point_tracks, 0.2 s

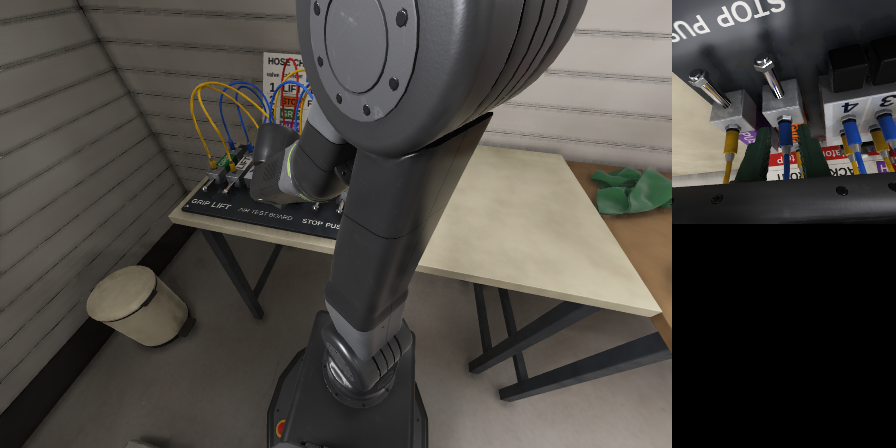R -47 -114 665, 26 9 96, -92 -29 28, 26. Base. Head 13 48. Camera 506, 0 -67 -74
0: (299.3, 165.9, 0.550)
1: (325.1, 182.2, 0.659)
2: (309.5, 177.8, 0.671)
base: (0.000, 0.000, 0.000)
head: (0.228, 0.839)

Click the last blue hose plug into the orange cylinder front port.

0: (296.2, 165.9, 0.527)
1: (324.6, 185.7, 0.633)
2: (308.7, 181.5, 0.648)
